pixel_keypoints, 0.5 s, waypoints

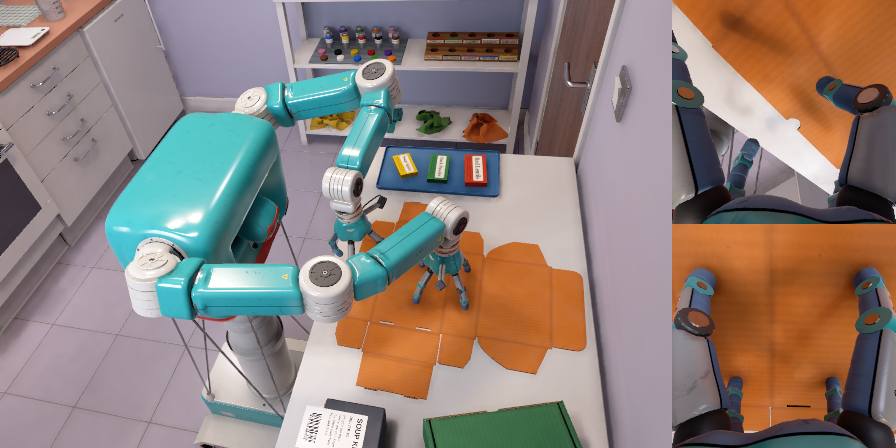R 243 136 1188, 11 70 71, -52 -57 64, 126, tips 0 -74 122, 75 0 122, 0 74 123, -73 0 123. L 53 68 1234, 18 70 69, 97 0 -26, 75, tips 0 44 123, 95 0 110, 0 -45 123, -95 0 110. Base. Camera 973, -11 -70 -71

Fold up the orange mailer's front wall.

R607540510624621511586563507t500504502i492500503m500497501r501500500 L513495503539549502504546503t500496497i502500498m500505497r498500498 B500500500
